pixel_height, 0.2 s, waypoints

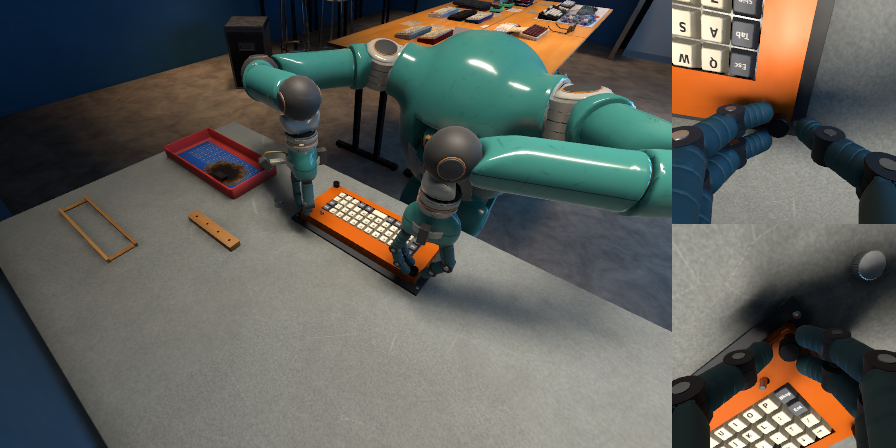R -61 456 534, -1 100 0, -27 -1 96, 16, tips 0 -17 146, 12 16 147, -12 16 147. L 154 455 362, 0 100 1, 85 0 -53, 15, tips 0 17 145, 12 -16 146, -12 -16 146. Base. Camera 501, 1 69 72, 100 -1 0

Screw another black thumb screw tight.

R304204045500500500501t500500499i500500500m500499500 L416266046500500500501t500500500i500499500m500501501
